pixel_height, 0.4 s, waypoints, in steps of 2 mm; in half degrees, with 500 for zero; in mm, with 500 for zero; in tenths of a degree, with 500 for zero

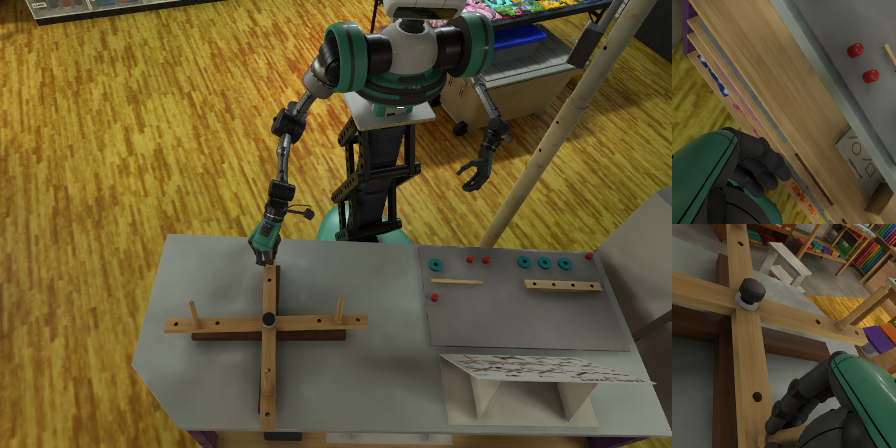R -110 1128 682, 3 99 -10, -48 -7 -88, 5, tips 14 32 124, 22 49 123, 5 54 123, -10 43 56, -22 42 51. L 548 1131 1048, -83 41 -37, -55 -70 45, 52, tips 15 -13 124, 21 -80 125, 4 -81 125, -12 -80 121, -27 -83 110. Base. Camera 2077, 6 80 59, 100 -8 0

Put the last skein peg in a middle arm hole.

R270254481509501500495t503521493i499496498m500493497r500500500l500500500 L463180473500500500500t500501500i500500500m500499500r500500500l500501500 B500500500
